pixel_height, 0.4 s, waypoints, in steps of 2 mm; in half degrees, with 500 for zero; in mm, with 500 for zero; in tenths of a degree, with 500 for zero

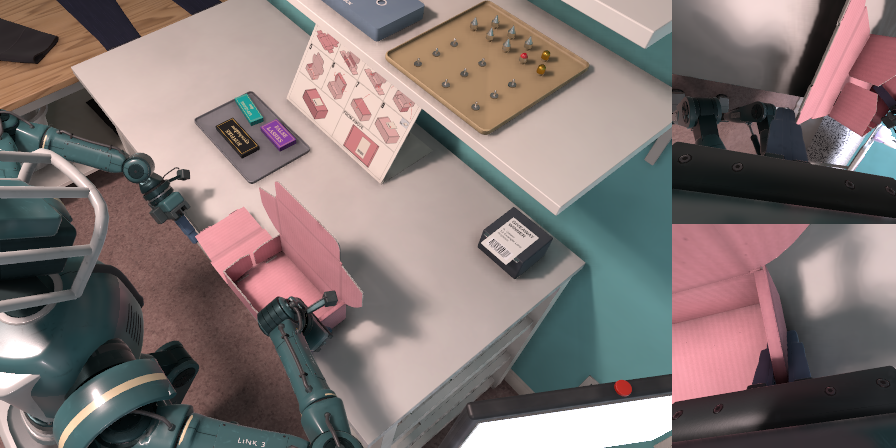R -25 1140 534, 38 87 31, 63 -1 -77, 9. L -340 1146 774, 53 72 -44, 56 -69 -46, 0. Base. Camera 1965, 0 81 58, 100 0 0

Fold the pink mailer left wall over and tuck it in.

R321327410500501499496 L209224445494503493531 B500500500
